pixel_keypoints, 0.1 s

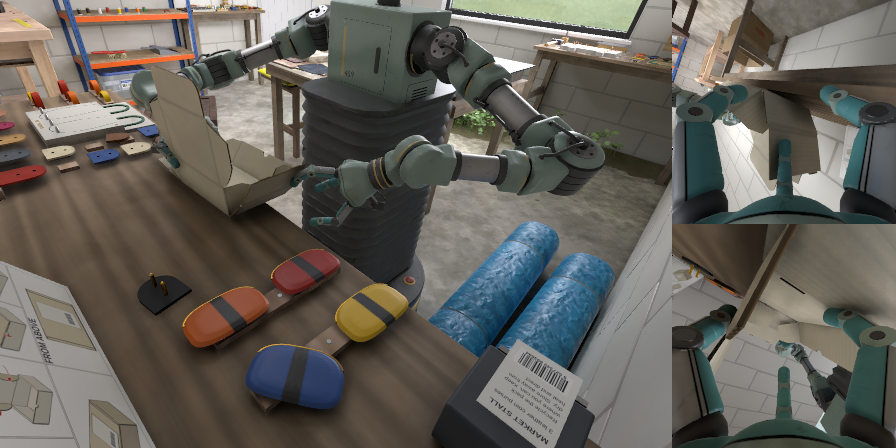R -324 -165 842, 64 74 -21, 67 -40 62, 105, tips 0 -63 146, 49 28 146, -53 31 147. L -53 -58 752, -85 23 47, 18 97 -14, 90, tips 0 53 147, 46 -26 147, -46 -25 146. Base. Camera 1242, 6 -80 -59

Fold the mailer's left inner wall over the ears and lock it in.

R340355513336419503392394523t500505501i552505481m500500500 L511420517463479496460405516t500500500i500500500m500498500 B500500500
